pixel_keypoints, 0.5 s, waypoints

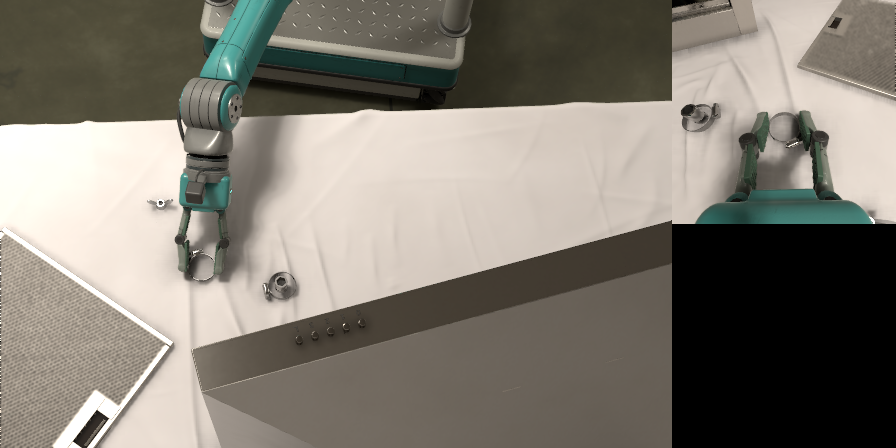R -200 56 1663, -8 98 19, -100 -8 0, 39. Camera 1597, 3 -36 -93

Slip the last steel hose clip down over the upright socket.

R404432474405555474392553474
